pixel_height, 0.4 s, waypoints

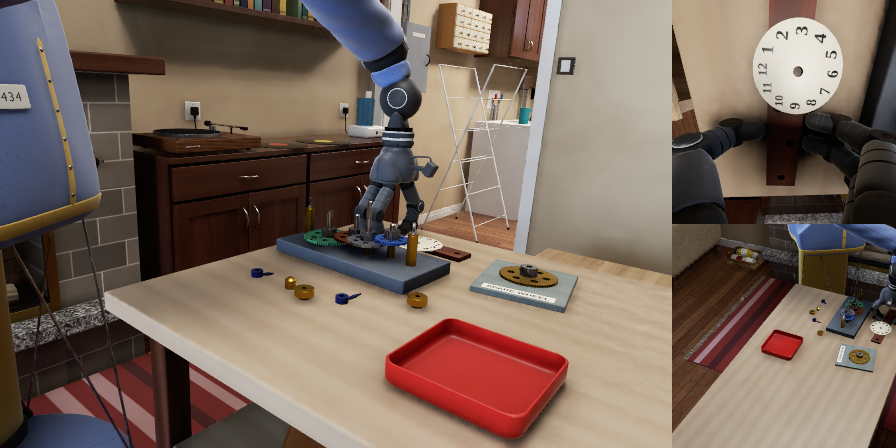R 120 275 950, 0 100 -4, -70 -2 -72, 45, tips 0 -34 159, 15 34 161, -15 34 160. Camera 278, 1 26 97, 100 -4 0

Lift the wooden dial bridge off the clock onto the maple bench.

R391237003500500500507t500496502i500502501m500504502
